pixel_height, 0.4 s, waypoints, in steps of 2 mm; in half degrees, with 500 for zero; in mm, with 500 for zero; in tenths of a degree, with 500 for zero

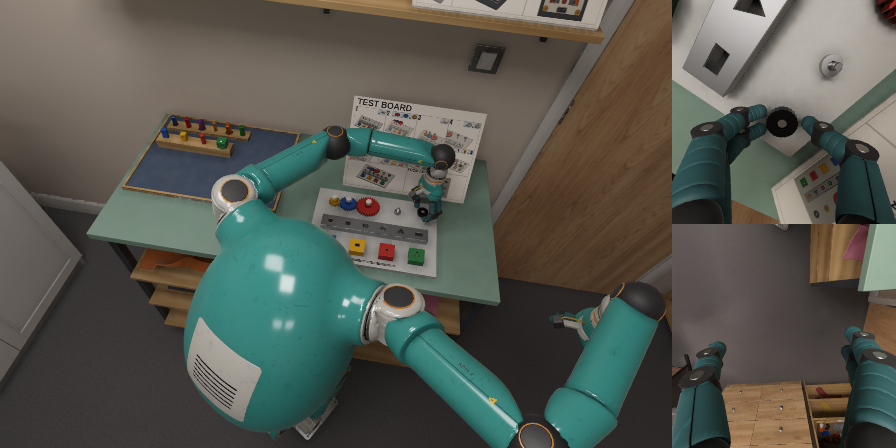R 531 811 288, 0 100 0, 17 0 98, 126, tips 0 -75 146, 12 74 147, -12 74 147. L 331 979 797, 0 100 0, -49 0 87, 38, tips 0 28 145, 12 -27 147, -12 -28 147. Base. Camera 1824, 4 80 60, 100 -5 0

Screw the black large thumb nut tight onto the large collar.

R564350507i500500500m500500500 L421209423500434500501t500500500m500500500 B500500500
